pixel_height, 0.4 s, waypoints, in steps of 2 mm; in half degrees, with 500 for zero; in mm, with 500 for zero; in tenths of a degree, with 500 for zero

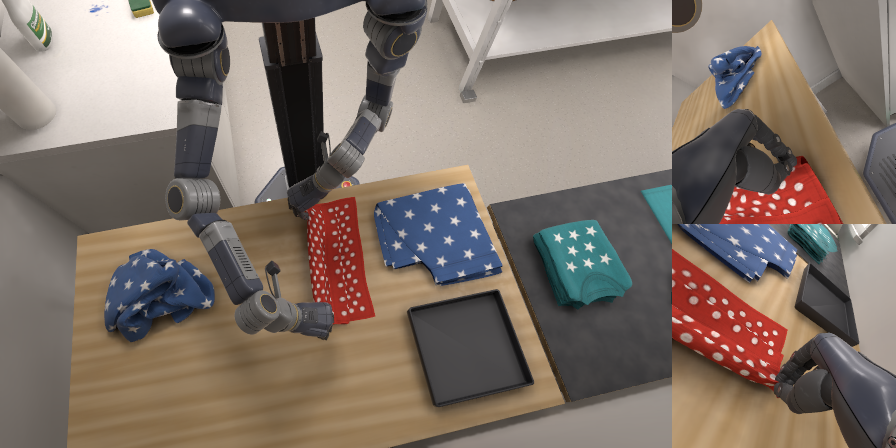R -34 994 177, 0 100 0, 100 0 9, 0, tips 15 44 123, 18 56 125, 5 50 124, -13 48 122, -28 50 109. L -77 992 490, 1 100 1, 95 -1 30, 0, tips 13 -43 122, 21 -45 124, 8 -53 126, -13 -48 122, -27 -49 110. Base. Camera 1852, 1 92 40, 100 -1 0

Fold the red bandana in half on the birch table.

R326313450500500500500t506536478i502480491m500491495r500500500l500500500 L309196450500499501501t508468481i497520489m497513493r500501500l500500500 B500500500
